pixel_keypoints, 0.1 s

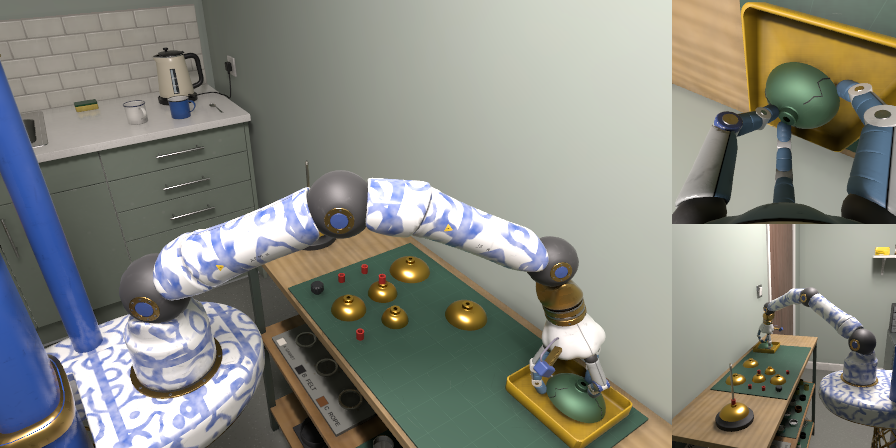R 419 267 807, 40 84 36, -17 -32 93, 50, tips 0 -15 146, 62 34 146, -11 7 147. Base. Camera 706, -3 -86 -51

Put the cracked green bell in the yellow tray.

R731653499763757496733715502t500498500i500500500m499500500 B500500500
